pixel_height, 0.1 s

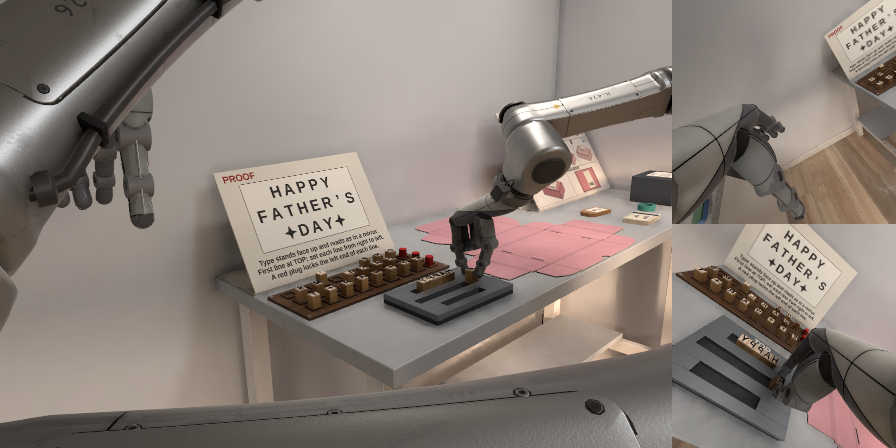R 223 321 882, 0 100 1, -60 0 80, 2, tips 16 37 133, 18 63 136, 7 49 68, -11 47 60. L -183 83 432, 0 100 0, 68 0 -73, 104, tips 9 10 133, 25 -112 135, 6 -113 135, -11 -113 131. Base. Camera 364, -1 25 97, 100 5 0

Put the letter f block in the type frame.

R472270037503500502498t505516494i502482493m500500500r500500500 L118199280 B500500500
